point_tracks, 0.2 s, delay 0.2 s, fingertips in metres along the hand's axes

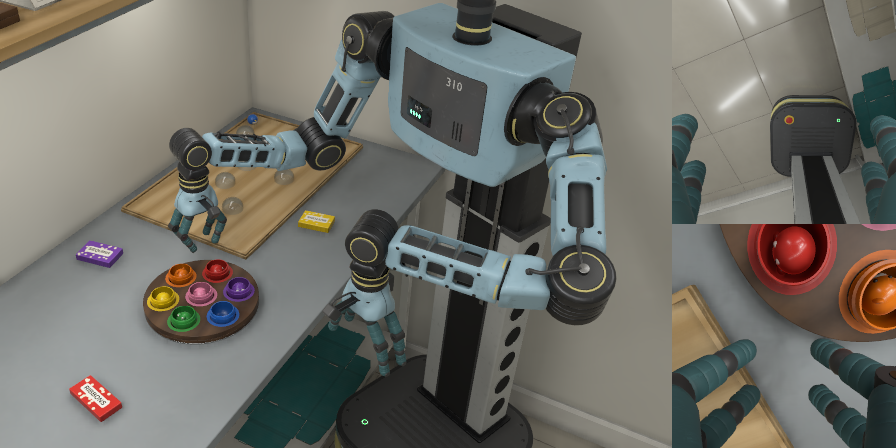R -293 30 1619, -2 81 59, -80 34 -50, 35, tips 18 -26 131, 19 26 131, -19 26 131, -19 -26 131. L 51 198 1276, -2 80 60, -64 -47 61, 112, tips 19 66 131, 19 -66 131, -19 -66 131, -19 66 131. Base. Camera 1051, 2 -80 -59
0: (193.9, 190.4, 1.548)
1: (210.1, 232.4, 1.633)
2: (187.2, 241.4, 1.605)
3 thumb: (0.018, -0.026, 0.131)
4 index: (0.019, 0.026, 0.131)
5 middle: (-0.019, 0.026, 0.131)
6 ring: (-0.019, -0.026, 0.131)
10: (368.4, 286.4, 1.205)
11: (340.4, 318.6, 1.316)
12: (391.9, 362.3, 1.236)
13 thumb: (0.019, 0.066, 0.131)
14 index: (0.019, -0.066, 0.131)
15 middle: (-0.019, -0.066, 0.131)
16 ring: (-0.019, 0.066, 0.131)
base: (0.000, 0.000, 0.000)

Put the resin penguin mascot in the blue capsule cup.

0: (206.5, 158.7, 1.648)
1: (221.4, 199.5, 1.733)
2: (200.0, 207.7, 1.706)
10: (368.5, 286.4, 1.205)
11: (340.5, 318.6, 1.316)
12: (392.0, 362.3, 1.236)
